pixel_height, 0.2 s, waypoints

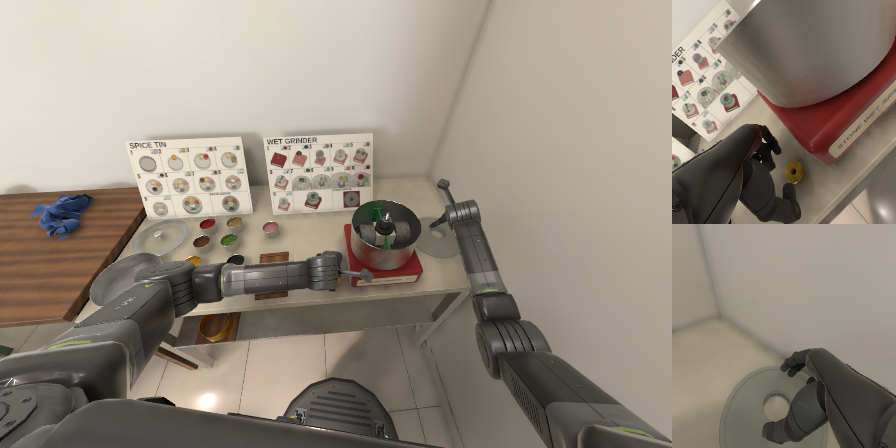R 379 574 546, -19 89 42, 92 0 40, 76, tips 15 1 125, 24 92 126, 6 92 126, -10 40 66, -22 39 60. L -4 634 363, 0 100 0, -11 0 -99, 28, tips 16 -17 107, 16 -76 108, 6 -43 74, -10 -40 66, -21 -39 60. Base. Head 7 47. Camera 662, 0 73 68, 100 0 0

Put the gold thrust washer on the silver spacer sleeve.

R442221087500500500499t500500500i500500500m500500500r500500500l500500500 L334278010t499500500i500500500m500500500r500500499l500500500 B500500500
